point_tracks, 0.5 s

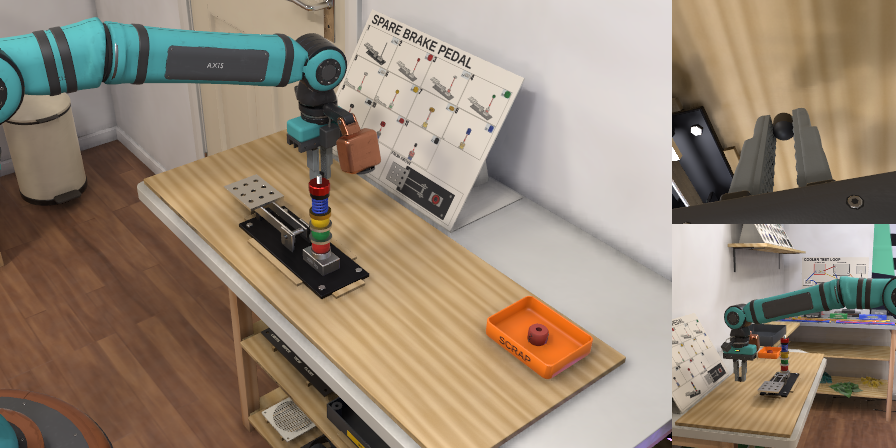R -30 -95 1571, 2 82 57, 81 -35 48, 15. Camera 887, -1 -82 -57
0: (317.5, 115.3, 1.502)
1: (311.6, 175.4, 1.563)
2: (326.8, 169.5, 1.579)

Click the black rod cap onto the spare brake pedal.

0: (316.1, 65.1, 1.392)
1: (313.2, 130.6, 1.455)
2: (322.6, 127.3, 1.465)
